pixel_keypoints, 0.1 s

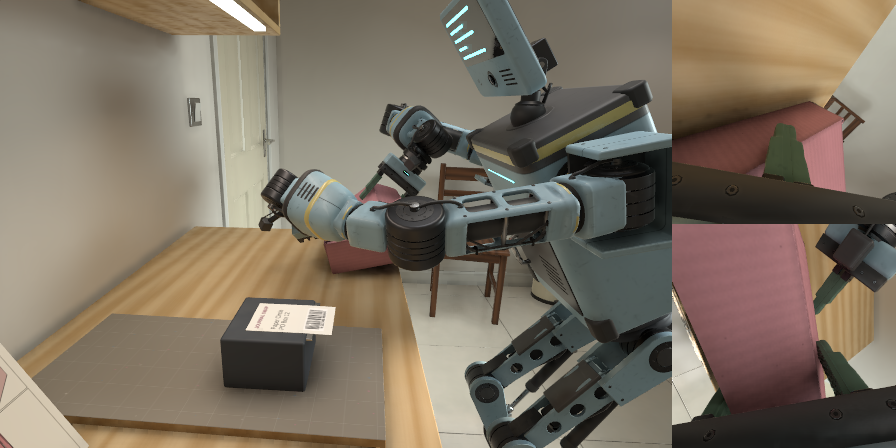R 100 -48 1017, -64 74 20, -77 -61 -18, 69. L -41 22 1018, 33 44 84, -10 -87 49, 0. Base. Camera 1228, 1 -96 -29

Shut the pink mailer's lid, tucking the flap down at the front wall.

R569425505552495506527469508 L462480500481508500482518500
